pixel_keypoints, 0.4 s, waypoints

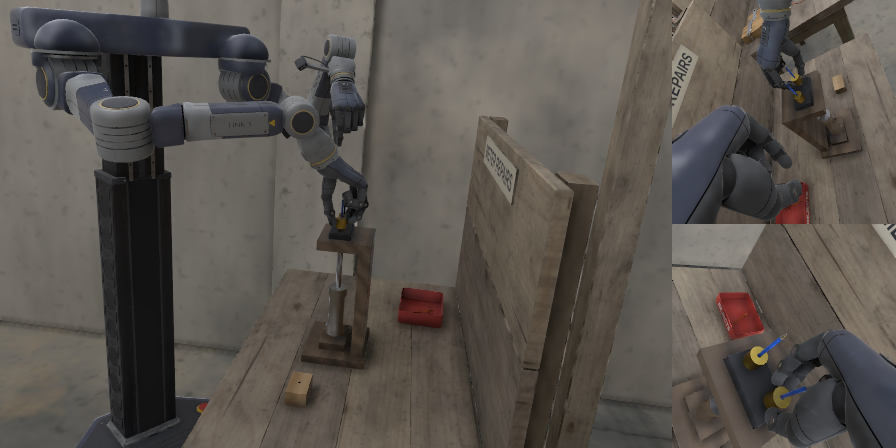R 11 -12 1144, -6 95 30, 88 -9 47, 22, tips 14 28 124, 23 65 125, 6 66 125, -9 40 63, -22 40 57. L 5 -205 1353, -7 95 30, -21 -31 93, 6, tips 15 -32 124, 15 -61 125, 6 -44 74, -9 -40 66, -22 -39 59. Base. Camera 642, 6 -95 -30

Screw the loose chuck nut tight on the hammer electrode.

R508404500500492497508488503t501505500i500496500m500495500r500500503l501499502 L505297500t500499500i500500500m500500500r500500500l500500500 B500500500
